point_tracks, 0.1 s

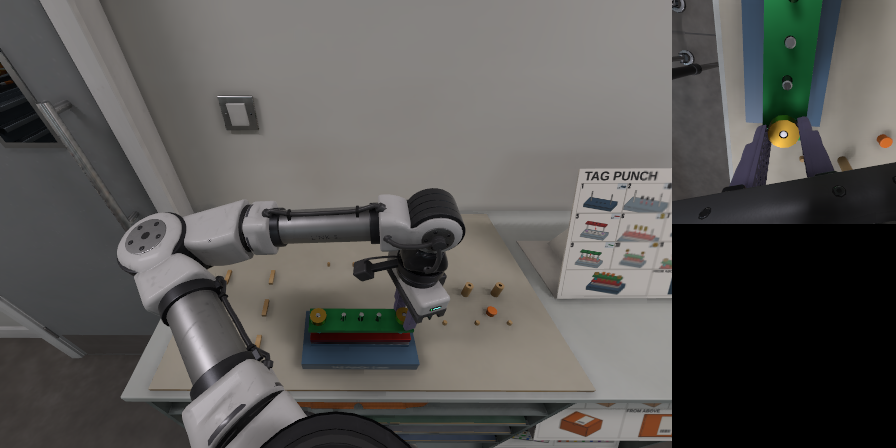R 125 163 502, 1 75 66, -29 -64 72, 29. Base. Head 0 42. Camera 1454, 0 -74 -67
0: (416.5, 271.1, 0.422)
1: (410.4, 325.1, 0.484)
2: (397.9, 301.7, 0.519)
base: (0.000, 0.000, 0.000)
head: (-0.001, 0.734)

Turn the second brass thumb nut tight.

0: (415.5, 270.9, 0.422)
1: (402.9, 318.0, 0.494)
2: (402.9, 308.1, 0.509)
head: (-0.002, 0.736)
